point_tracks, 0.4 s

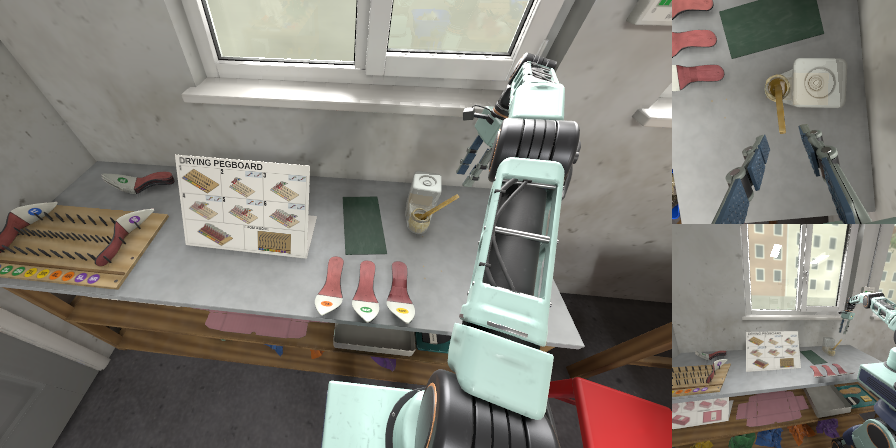R 386 -148 810, -15 65 75, -3 -76 65, 46. Base. Head 6 49. Camera 757, 0 -66 -75
0: (488.8, 137.0, 0.721)
1: (469.7, 180.2, 0.789)
2: (462.0, 166.0, 0.832)
base: (0.000, 0.000, 0.000)
head: (0.101, 0.852)

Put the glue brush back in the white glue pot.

0: (484.8, 144.2, 0.738)
1: (465.5, 185.0, 0.807)
2: (460.3, 173.3, 0.845)
head: (0.098, 0.850)
